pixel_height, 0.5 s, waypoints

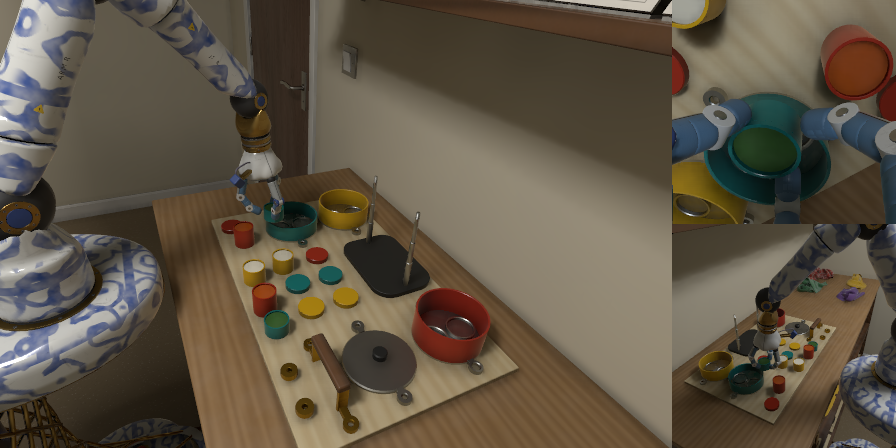R -133 484 800, 9 100 1, -64 5 77, 40, tips 0 -31 146, 18 10 143, -26 18 146. Base. Camera 589, 3 54 84, 100 -5 0

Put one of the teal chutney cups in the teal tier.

R291198099501460499485t500509497i500500500m507488496 B500500500
